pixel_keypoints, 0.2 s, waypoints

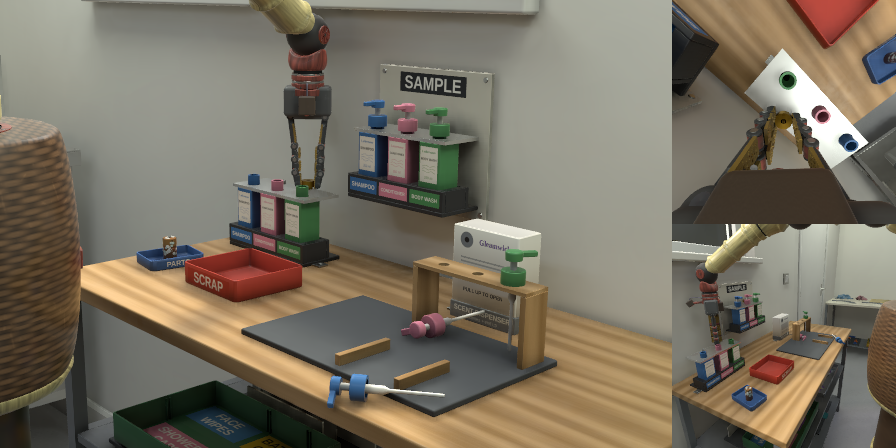R -56 -94 1928, -1 97 23, -100 -1 1, 25. Base. Camera 517, 1 -97 -23

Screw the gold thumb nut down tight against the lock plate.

R472337500485427500458427500 B500500500
